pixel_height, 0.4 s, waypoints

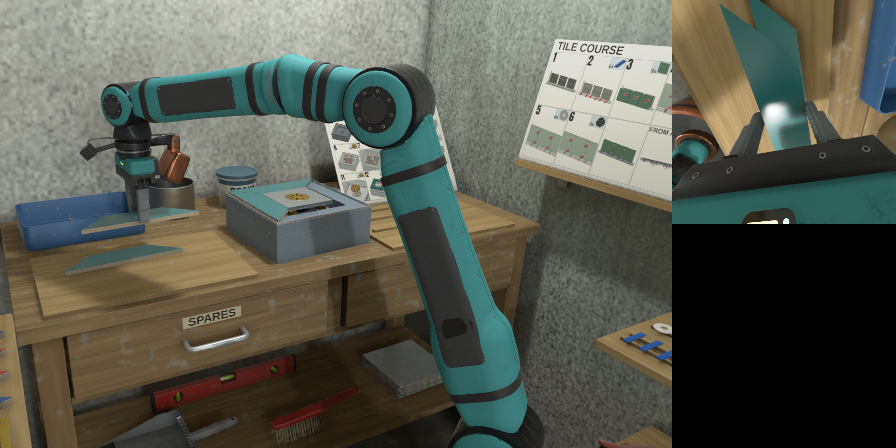R -399 406 1167, 0 100 0, -58 0 81, 59. Camera 517, 1 34 94, 100 -3 0

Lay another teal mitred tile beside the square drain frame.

R219198132500500500489
